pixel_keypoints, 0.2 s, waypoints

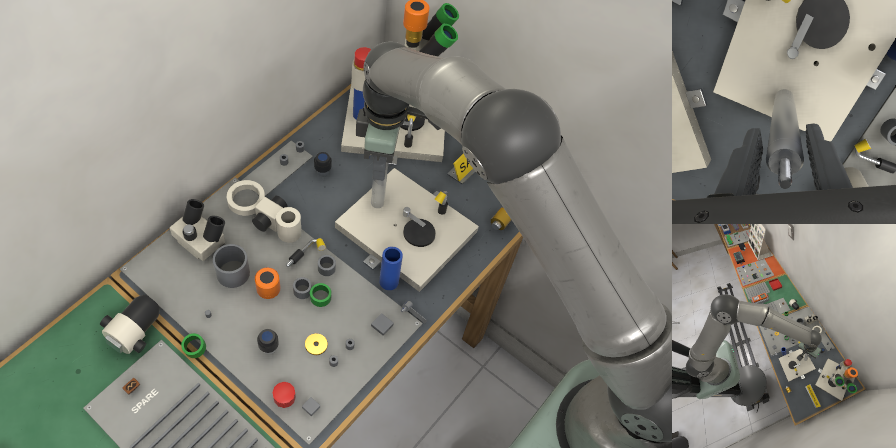R 78 -104 1264, 0 57 82, -21 81 -55, 34. Base. Camera 1118, 1 -56 -83

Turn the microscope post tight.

R548338500546395497542422503 B500500500
